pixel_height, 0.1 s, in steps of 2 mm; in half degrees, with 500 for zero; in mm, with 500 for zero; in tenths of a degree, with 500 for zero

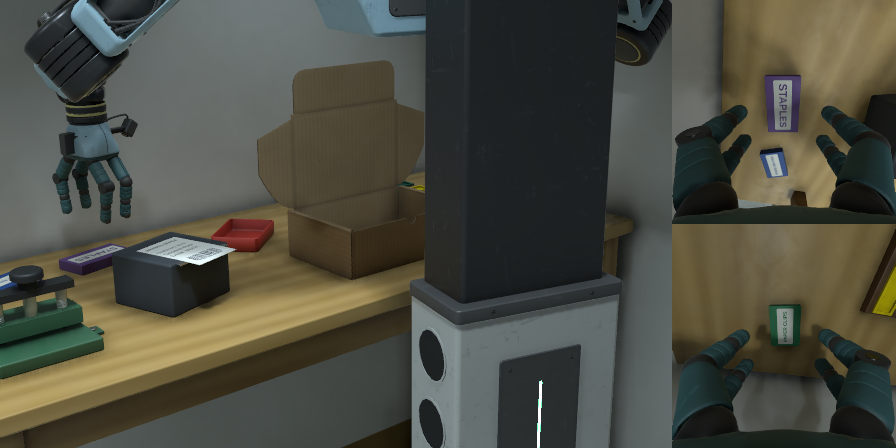R 289 384 1706, 0 100 0, -72 0 69, 71, tips 19 -44 131, 19 44 131, -19 44 131, -19 -44 131. L -380 383 1422, 0 100 0, 79 0 -61, 76, tips 19 47 131, 19 -46 131, -19 -46 131, -19 46 131. Base. Camera 1274, -1 28 96, 100 2 0

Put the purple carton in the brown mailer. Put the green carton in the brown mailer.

R495177427500499500501t500500500i500500501m500500501r500500501 L093229428500499500501t500500500i500500500m500500500r500500500 B500500500
